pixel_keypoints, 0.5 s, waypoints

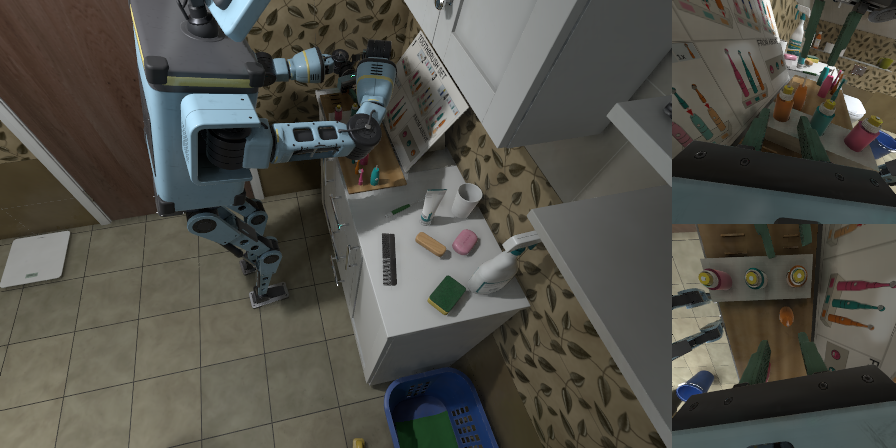R 126 -400 1262, 0 52 85, 92 -33 21, 40. L 109 -468 1387, 45 84 -29, -89 38 -26, 40. Base. Camera 974, 1 -55 -84

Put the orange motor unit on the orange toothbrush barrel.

R539277515528326512544318513 L513281499 B500500500
